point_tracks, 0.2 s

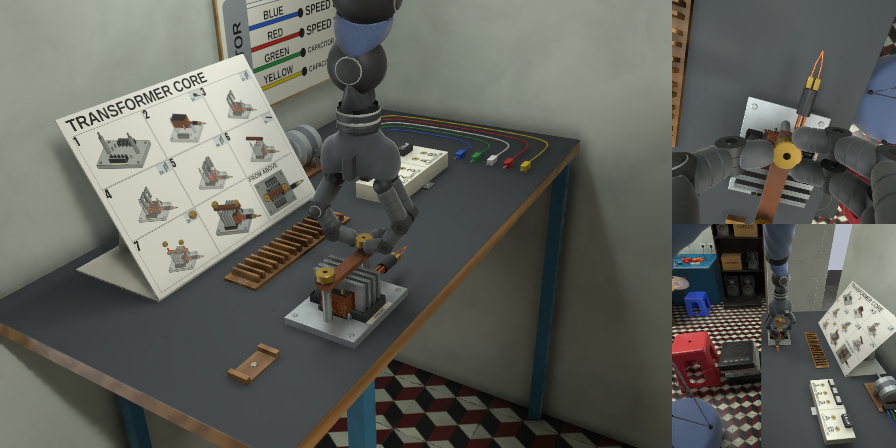R 39 30 1002, 5 89 45, 93 13 -35, 13, tips 0 -19 158, 15 16 160, -15 17 160. Camera 1390, -5 -89 -46
0: (359.4, 167.0, 0.948)
1: (351.1, 242.3, 1.008)
2: (372.7, 245.5, 0.997)
3: (0.000, -0.019, 0.158)
4: (0.015, 0.016, 0.160)
5: (-0.015, 0.017, 0.160)

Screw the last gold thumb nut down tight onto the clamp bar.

0: (359.2, 166.3, 0.949)
1: (356.6, 240.9, 1.010)
2: (366.5, 245.3, 0.997)
3: (0.000, -0.014, 0.156)
4: (0.015, 0.012, 0.158)
5: (-0.015, 0.012, 0.158)
